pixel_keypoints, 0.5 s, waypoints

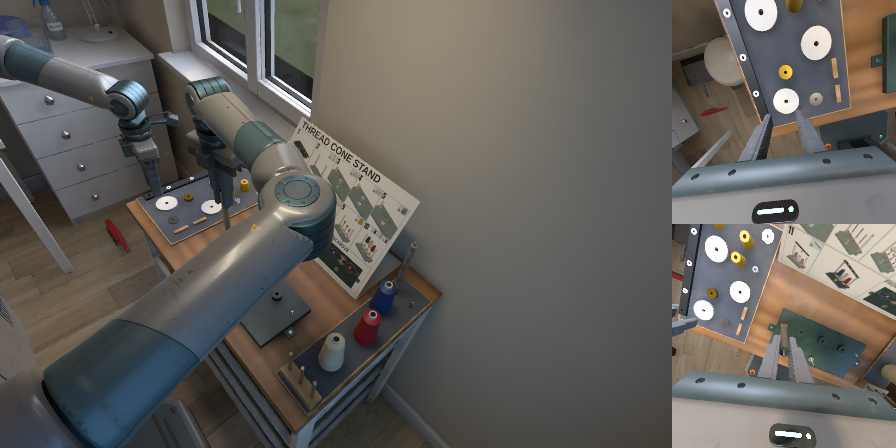R -267 -57 866, -12 68 72, 84 46 -28, 15. L -503 -104 1007, -13 68 72, 58 64 -50, 43. Base. Camera 798, 13 -68 -72

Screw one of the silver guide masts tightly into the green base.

R383405506385462504390469507 L308389500 B500500500
